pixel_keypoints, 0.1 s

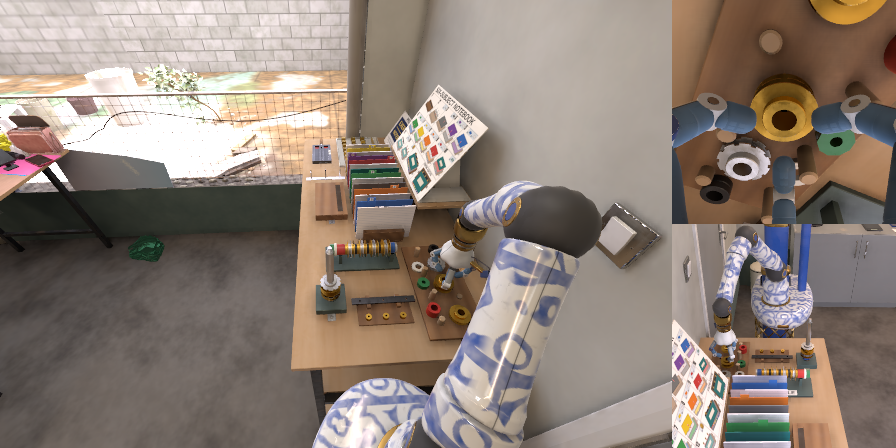R 339 163 826, -1 73 68, -100 3 -4, 43, tips 0 -30 133, 26 15 132, -25 15 133. Base. Camera 735, 0 -74 -68

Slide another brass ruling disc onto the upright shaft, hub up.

R619544513616581512599582512t500500499i499500500m500500500
